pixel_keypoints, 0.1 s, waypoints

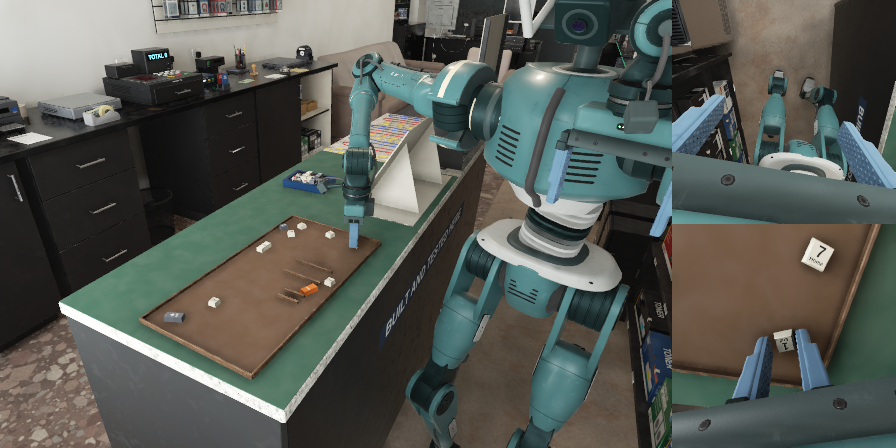R 46 39 1116, -2 88 48, 11 -47 87, 24. L 334 -20 552, -2 88 48, -72 -35 61, 110. Base. Camera 1440, 2 -88 -48

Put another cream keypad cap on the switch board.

R519462504516532504518519504 L797332500 B500500500
